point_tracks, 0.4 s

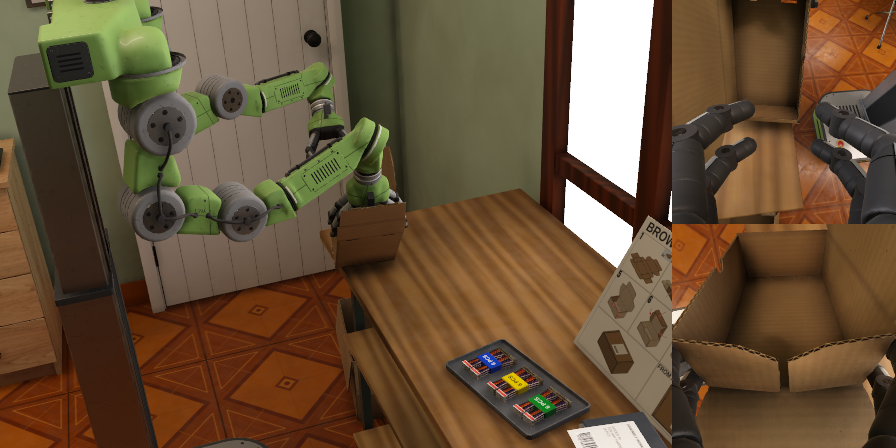R 72 -2 1891, 3 66 75, 99 -12 7, 126, tips 18 -81 142, 18 80 141, -18 80 142, -18 -80 142. L -6 -143 2094, 18 92 -35, -98 15 -10, 49, tips 19 33 146, 18 -32 146, -18 -33 147, -18 33 146. Base. Camera 1842, -8 -88 -46
0: (366.5, 184.8, 1.802)
1: (334.8, 225.9, 1.886)
2: (398.6, 217.9, 1.896)
3: (0.018, -0.081, 0.142)
4: (0.018, 0.080, 0.141)
5: (-0.018, 0.080, 0.142)
6: (-0.018, -0.080, 0.142)
10: (324.4, 123.7, 2.136)
11: (318.9, 167.9, 2.091)
12: (346.2, 164.0, 2.098)
13: (0.019, 0.033, 0.146)
14: (0.018, -0.032, 0.146)
15: (-0.018, -0.033, 0.147)
16: (-0.018, 0.033, 0.146)
base: (0.000, 0.000, 0.000)

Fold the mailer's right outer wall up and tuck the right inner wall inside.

0: (383.8, 214.4, 1.775)
1: (346.3, 247.2, 1.866)
2: (408.6, 235.1, 1.892)
3: (0.019, -0.061, 0.148)
4: (0.018, 0.049, 0.149)
5: (-0.018, 0.039, 0.151)
6: (-0.018, -0.038, 0.151)
10: (324.5, 123.7, 2.136)
11: (318.9, 167.9, 2.091)
12: (346.3, 164.0, 2.098)
13: (0.019, 0.033, 0.147)
14: (0.018, -0.033, 0.146)
15: (-0.018, -0.034, 0.146)
